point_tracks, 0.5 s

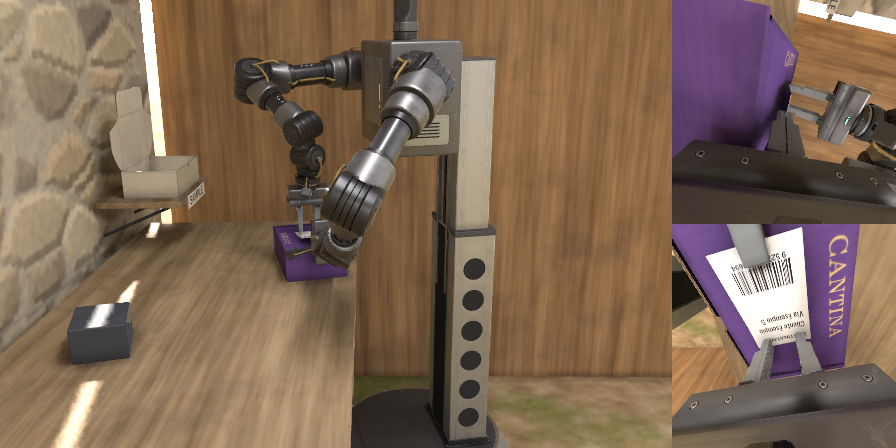R -77 7 1836, -1 91 41, -98 8 -20, 32. L -55 34 1740, -21 -10 97, -6 -99 -11, 0. Base. Camera 617, -2 -96 -28
0: (306.9, 185.4, 1.787)
1: (316.4, 224.8, 1.841)
2: (298.1, 226.3, 1.831)
10: (323.0, 241.5, 1.623)
11: (314.1, 232.2, 1.739)
12: (314.5, 239.6, 1.741)
base: (0.000, 0.000, 0.000)

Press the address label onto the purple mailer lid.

0: (306.9, 188.4, 1.789)
1: (316.4, 227.7, 1.843)
2: (298.1, 229.2, 1.833)
10: (322.9, 241.4, 1.623)
11: (313.7, 229.9, 1.738)
12: (314.5, 241.9, 1.741)
